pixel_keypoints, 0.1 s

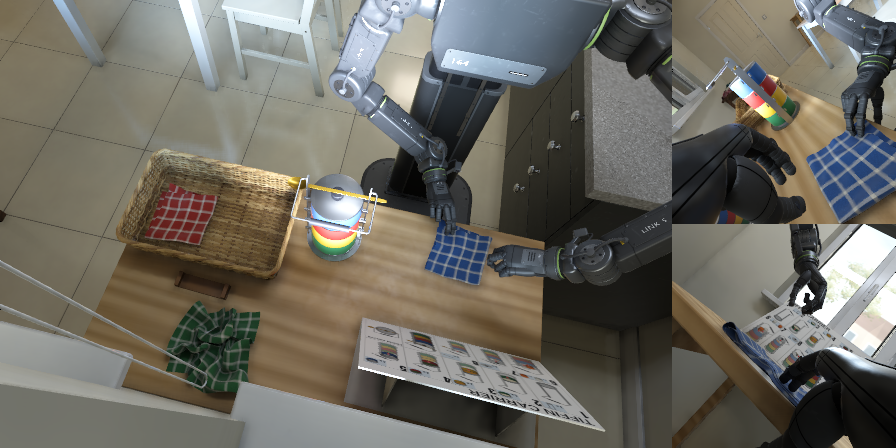R 289 3 1205, 5 92 40, 12 39 -91, 65, tips 13 1 105, 20 78 105, 5 78 105, -9 34 55, -18 33 50. L 366 91 998, -18 37 91, 93 36 3, 20, tips 13 -23 105, 20 -56 105, 5 -56 105, -8 -34 56, -18 -33 50. Base. Camera 1069, 4 -42 -91

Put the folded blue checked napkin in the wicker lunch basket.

R609433498603490495612506503t500506500i500494500m500493500r500500501l500500500 L695533500673565500654554500t500500500m500500500r500500500l500500500 B500500500
